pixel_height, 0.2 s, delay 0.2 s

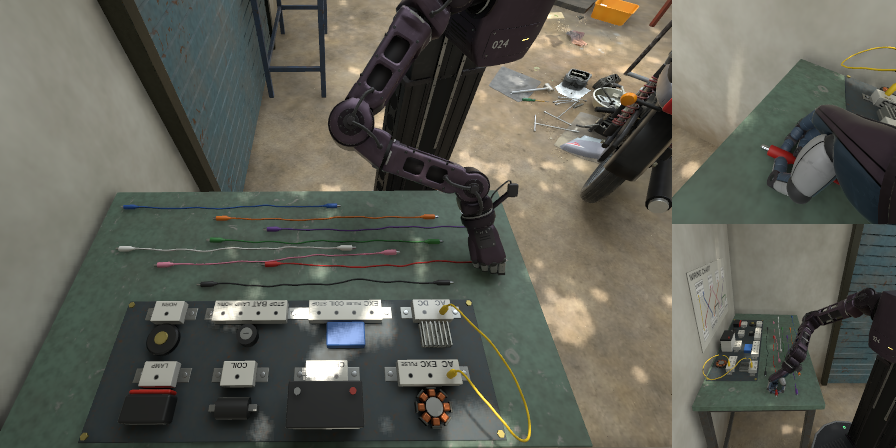R 353 640 330, 42 91 1, 2 0 -100, 1, tips 15 28 89, 16 47 90, 6 37 61, -8 34 54, -18 33 49. Base. Camera 636, 0 83 56, 100 0 0

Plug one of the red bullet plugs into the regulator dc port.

R498258017496497502499t502520489i504482489m500500496r500500497l500500498 B500500500
